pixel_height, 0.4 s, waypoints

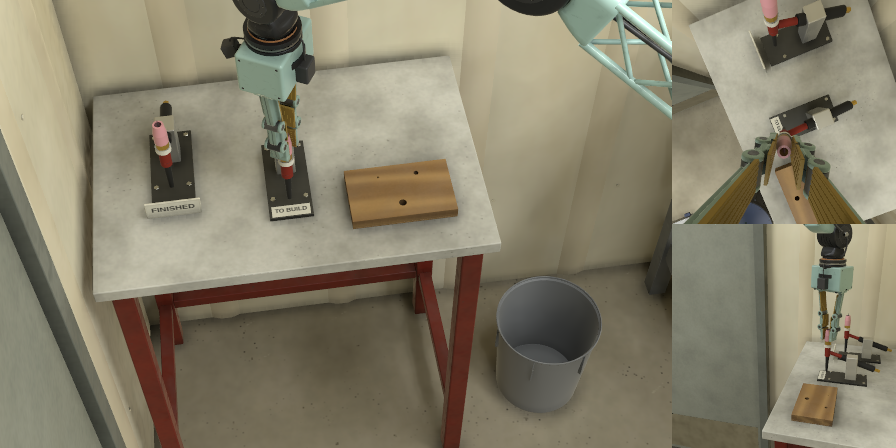R -132 1415 1269, 0 100 0, 38 0 93, 23. Camera 1593, -2 79 61, 100 3 0

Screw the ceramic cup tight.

R283140177500500500515
